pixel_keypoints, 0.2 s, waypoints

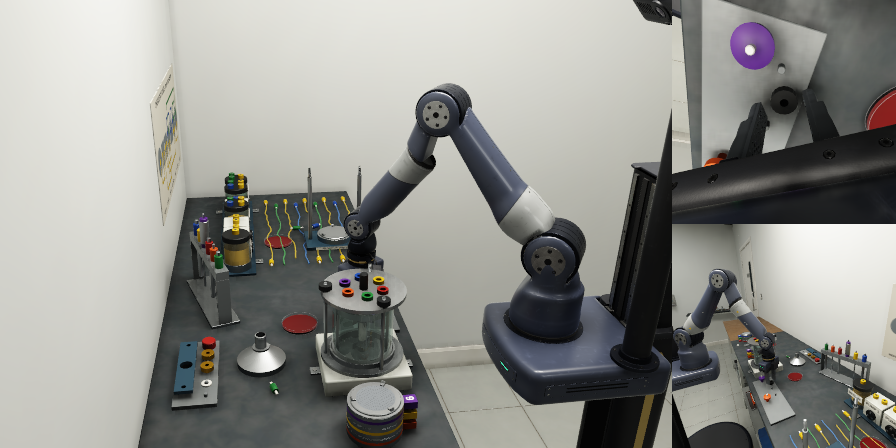R 59 202 1617, -1 92 40, -78 24 -58, 40. Base. Camera 1713, 0 -92 -39

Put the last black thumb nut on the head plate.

R524562503532621503513633503 B500500500
